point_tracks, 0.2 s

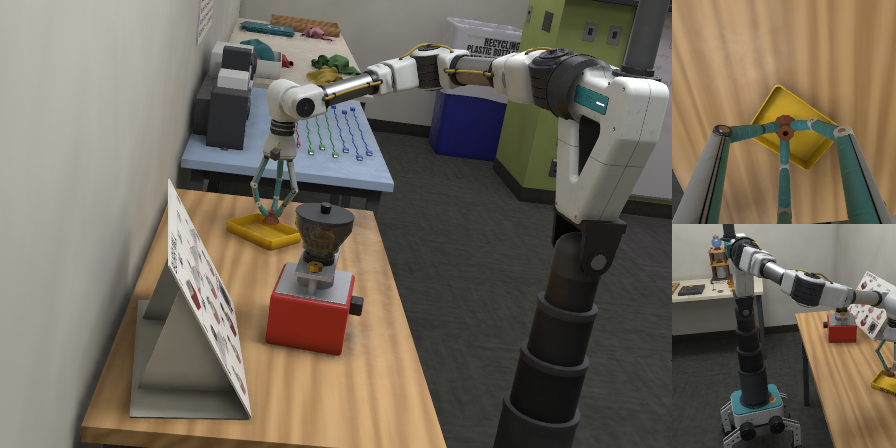R -157 -30 2106, -13 93 33, -81 -29 51, 18, tips 0 -13 198, 14 9 199, -14 10 199. Base. Camera 772, 14 -93 -33
0: (277.2, 165.0, 2.067)
1: (277.8, 213.3, 2.097)
2: (266.0, 208.9, 2.116)
3: (0.000, -0.013, 0.198)
4: (0.014, 0.009, 0.199)
5: (-0.014, 0.010, 0.199)
base: (0.000, 0.000, 0.000)

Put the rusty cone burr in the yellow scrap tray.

0: (274.6, 164.1, 2.073)
1: (272.7, 211.3, 2.107)
2: (265.5, 208.6, 2.119)
3: (0.000, 0.002, 0.193)
4: (-0.006, -0.003, 0.191)
5: (0.006, -0.002, 0.191)
